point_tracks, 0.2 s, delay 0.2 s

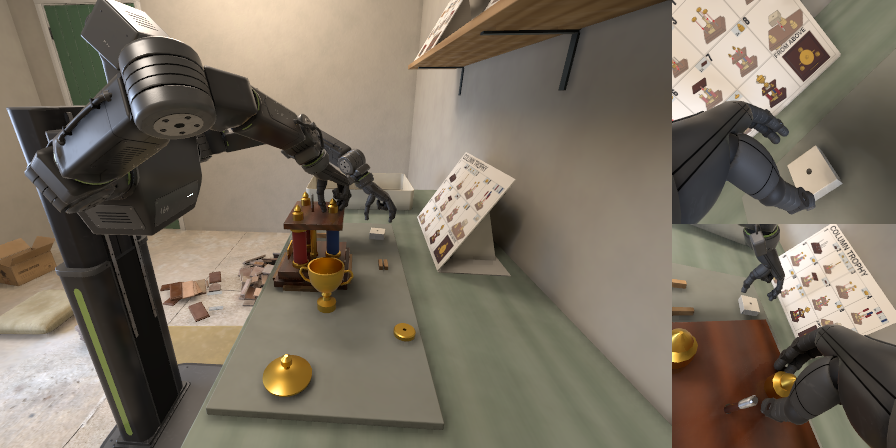R -9 -44 769, -2 93 36, 85 -17 50, 32, tips 13 17 105, 20 62 106, 5 61 106, -8 34 54, -18 33 49. L 140 -20 1006, -1 96 29, -97 -8 21, 63, tips 12 -1 105, 20 -77 105, 5 -77 106, -8 -34 56, -18 -33 50. Base. Camera 440, 0 -93 -37
0: (332.0, 157.1, 0.726)
1: (322.2, 207.0, 0.756)
2: (339.9, 204.1, 0.782)
3: (0.013, 0.017, 0.105)
4: (0.020, 0.062, 0.106)
5: (0.005, 0.061, 0.106)
6: (-0.008, 0.034, 0.054)
7: (-0.018, 0.033, 0.049)
10: (379.8, 180.5, 0.970)
11: (365.0, 216.0, 1.014)
12: (390.6, 217.9, 0.997)
13: (0.012, -0.001, 0.105)
14: (0.020, -0.077, 0.105)
15: (0.005, -0.077, 0.106)
16: (-0.008, -0.034, 0.056)
17: (-0.018, -0.033, 0.050)
base: (0.000, 0.000, 0.000)

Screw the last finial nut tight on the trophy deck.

0: (332.2, 157.1, 0.723)
1: (332.8, 208.8, 0.743)
2: (331.8, 202.3, 0.791)
3: (0.013, 0.016, 0.105)
4: (0.020, 0.061, 0.106)
6: (-0.008, 0.034, 0.055)
7: (-0.017, 0.033, 0.049)
10: (379.8, 180.5, 0.970)
11: (365.1, 216.0, 1.014)
12: (390.6, 218.0, 0.997)
13: (0.013, -0.001, 0.105)
16: (-0.008, -0.034, 0.055)
17: (-0.017, -0.033, 0.050)
